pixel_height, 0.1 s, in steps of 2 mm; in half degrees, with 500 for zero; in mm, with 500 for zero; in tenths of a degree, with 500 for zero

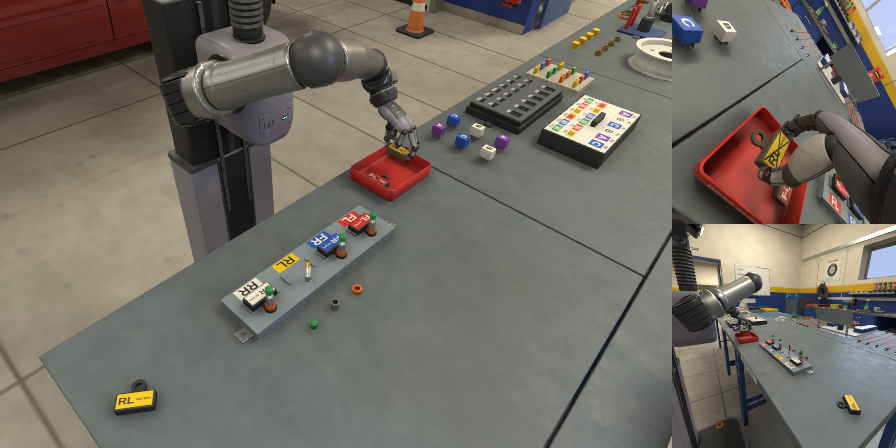R 176 608 932, 0 100 0, 73 0 -69, 52, tips 13 9 104, 20 73 106, 5 73 105, -8 36 47. Base. Camera 1524, 3 68 74, 100 -4 0

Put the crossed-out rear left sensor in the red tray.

R398150456500500500485t501512499i500495500m500494499r500500500 B500500500
